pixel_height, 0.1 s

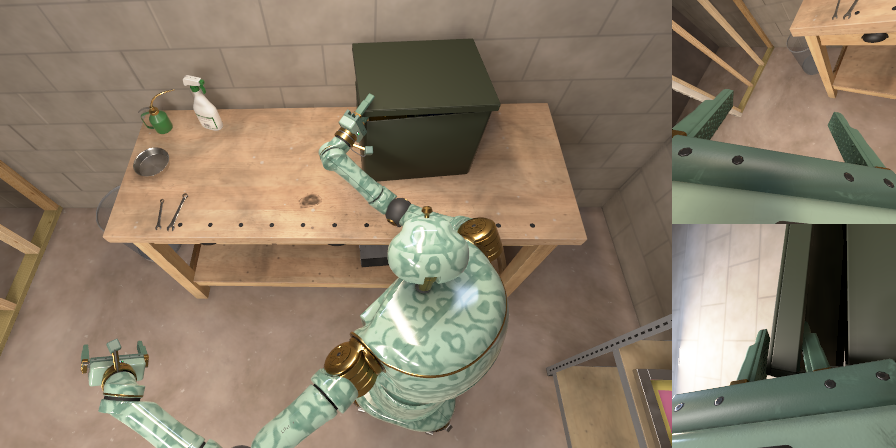R 51 922 938, 60 -34 72, 22 94 26, 32. L -629 1007 215, -57 54 61, 78 59 20, 110. Camera 1327, -6 87 48, 100 6 0

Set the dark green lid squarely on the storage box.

R370103399503501497490 L112348320500500500500
